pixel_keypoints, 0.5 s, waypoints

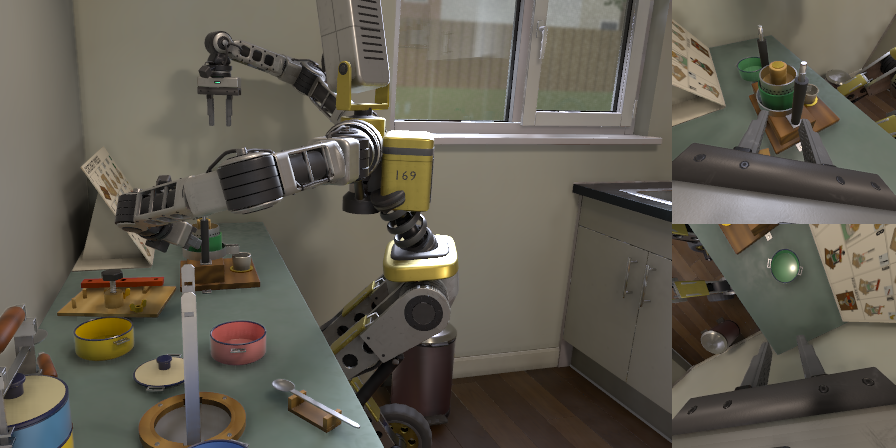R -323 -285 1572, -3 97 25, -100 -3 1, 36. L -323 33 1213, 19 26 95, 92 30 -26, 44. Base. Camera 465, 3 -97 -25

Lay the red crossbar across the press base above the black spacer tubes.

R383280500 L298479527331545492318525511 B500500500
